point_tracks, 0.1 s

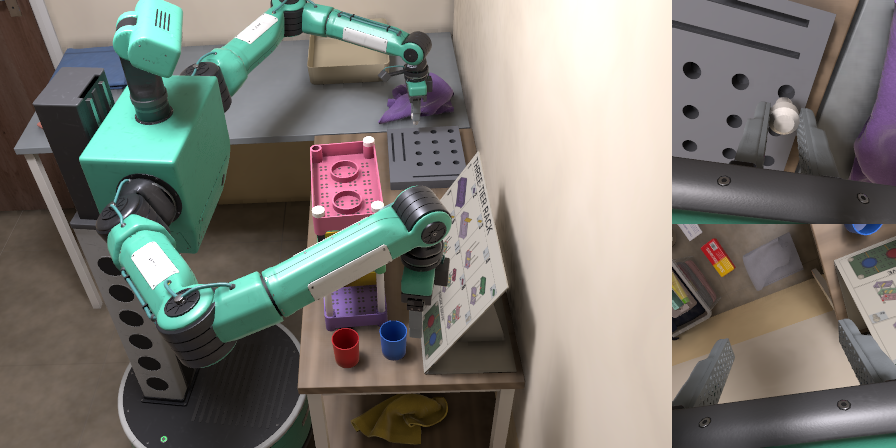R 141 142 1211, 6 74 67, 21 -67 72, 88. L 229 -316 2065, 7 74 67, -5 -67 74, 23. Base. Camera 1269, -7 -74 -67
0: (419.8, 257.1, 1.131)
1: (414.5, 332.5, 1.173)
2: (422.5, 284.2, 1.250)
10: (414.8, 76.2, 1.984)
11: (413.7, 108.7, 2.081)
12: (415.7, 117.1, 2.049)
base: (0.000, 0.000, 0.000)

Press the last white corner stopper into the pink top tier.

0: (419.8, 257.1, 1.131)
1: (414.6, 332.4, 1.172)
2: (422.5, 284.2, 1.250)
10: (411.2, 64.7, 1.935)
11: (410.7, 100.7, 2.023)
12: (411.6, 104.6, 2.008)
